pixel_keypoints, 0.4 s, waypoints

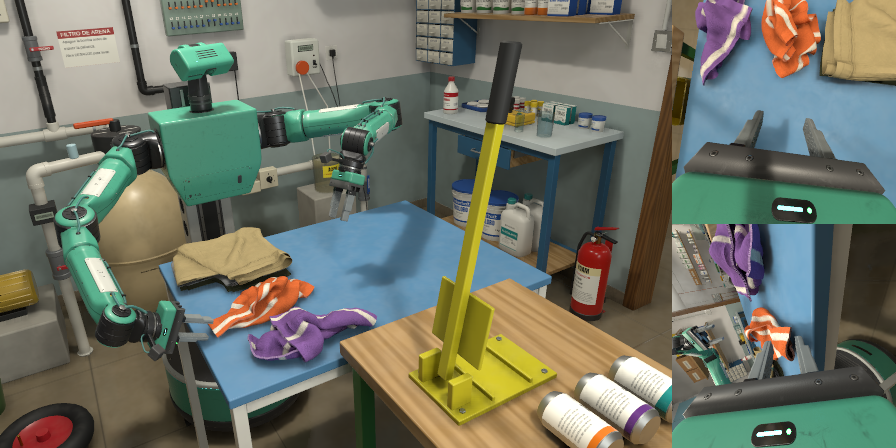R -313 249 1282, 77 15 63, -31 94 15, 33. L 8 -25 1493, -23 97 6, -46 -16 87, 60. Base. Camera 1586, -5 -91 -41

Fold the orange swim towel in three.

R331644510382633510376663509 L512422500 B500500500
